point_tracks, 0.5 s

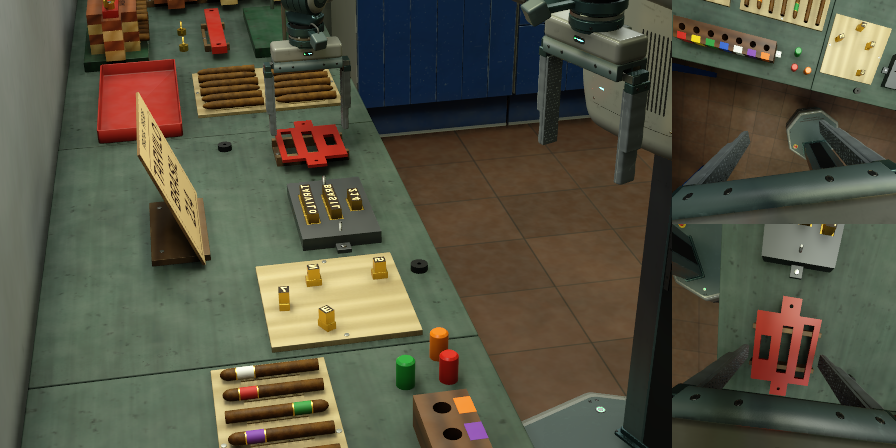R -52 -192 2158, 2 88 47, -99 10 -14, 128. L 310 -89 1393, 3 88 48, -51 -40 76, 128. Base. Camera 921, -3 -88 -48
0: (305.8, 64.6, 2.101)
1: (345.9, 120.2, 2.168)
2: (270.1, 127.0, 2.148)
10: (591.7, 60.0, 1.335)
11: (544.9, 131.5, 1.449)
12: (626.4, 173.0, 1.336)
base: (0.000, 0.000, 0.000)

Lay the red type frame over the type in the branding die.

0: (306.1, 65.3, 2.100)
1: (346.2, 120.9, 2.167)
2: (270.3, 127.8, 2.147)
10: (591.8, 59.9, 1.335)
11: (545.0, 131.3, 1.449)
12: (626.4, 172.9, 1.337)
